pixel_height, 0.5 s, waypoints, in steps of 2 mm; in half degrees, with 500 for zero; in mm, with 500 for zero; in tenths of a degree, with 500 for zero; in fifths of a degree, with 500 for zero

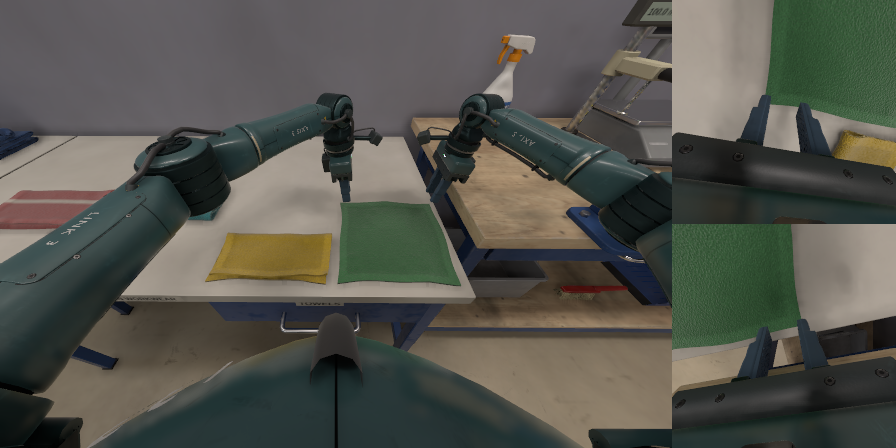R 259 371 476, -16 99 -1, 2 1 100, 31. L 27 372 479, 15 99 -1, -4 0 -100, 31. Base. Head 0 46. Camera 1252, 0 72 70, 100 0 0

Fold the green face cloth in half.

R427203420501500500500 L345202419500499501500 B500500500 E500500
